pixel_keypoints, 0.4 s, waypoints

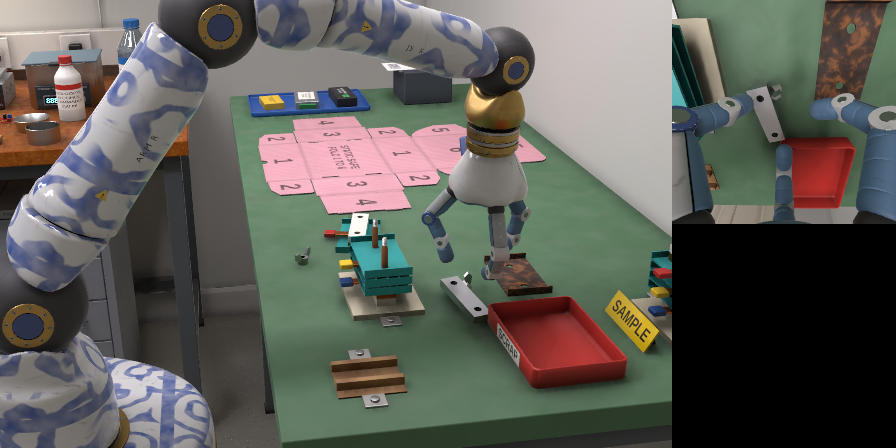R 176 46 1076, -1 89 46, 92 18 -33, 58, tips 0 -41 143, 31 18 137, -30 18 136. Base. Camera 1362, -2 -92 -38

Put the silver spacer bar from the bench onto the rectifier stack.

R635457482600567496645601486t500505494i497498495m502498496 B500500500
